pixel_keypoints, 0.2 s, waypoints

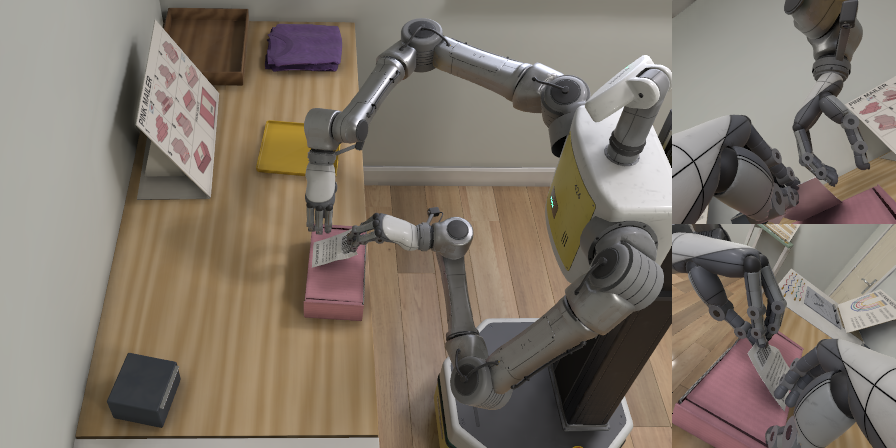R -26 -8 1842, -2 66 75, -9 75 -66, 30, tips 15 27 135, 25 74 135, 6 74 135, -11 74 132. L 41 34 1783, -82 32 47, 57 45 69, 0, tips 17 -42 134, 25 -52 135, 6 -55 134, -11 -49 130. Base. Camera 2292, 3 -65 -76

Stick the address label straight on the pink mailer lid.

R488473484488512485486533487t500500499m500499500 L564501506522529506517524506t494485494i499503499m500504498r500500499
